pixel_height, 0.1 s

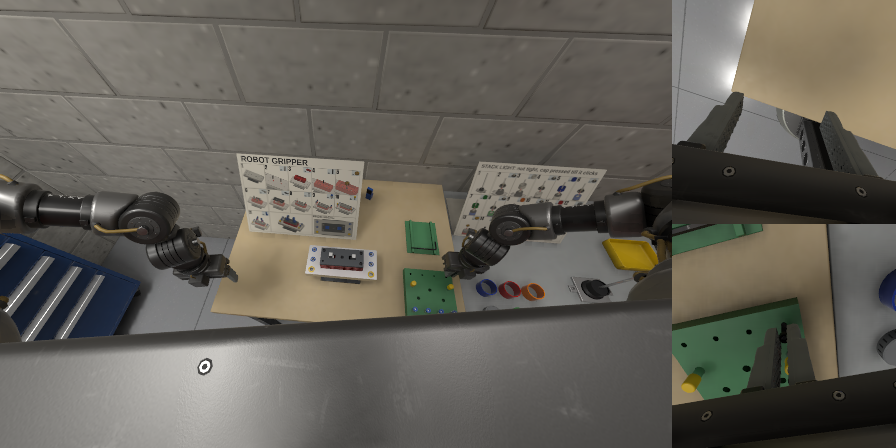R 378 731 244, 0 100 0, 100 0 -8, 8. L -334 643 198, 0 100 0, 100 0 6, 76. Base. Camera 794, 0 86 51, 100 0 0

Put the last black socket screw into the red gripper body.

R452270079500500500492 L218278151 B500500500
